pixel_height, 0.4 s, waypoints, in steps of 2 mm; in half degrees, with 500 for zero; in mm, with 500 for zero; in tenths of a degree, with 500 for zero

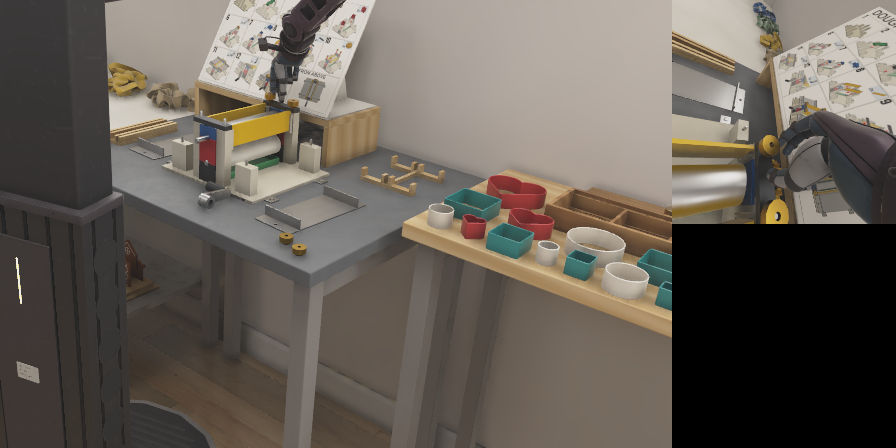R -91 442 1687, 0 100 0, -30 0 95, 27, tips 13 21 105, 21 63 106, 6 59 106, -8 34 55, -18 33 50. Base. Camera 1415, 3 40 91, 100 -8 0

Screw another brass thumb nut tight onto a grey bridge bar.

R264091486500501500496t500500500i499494499m500498500r500500500l500500500 B500499499
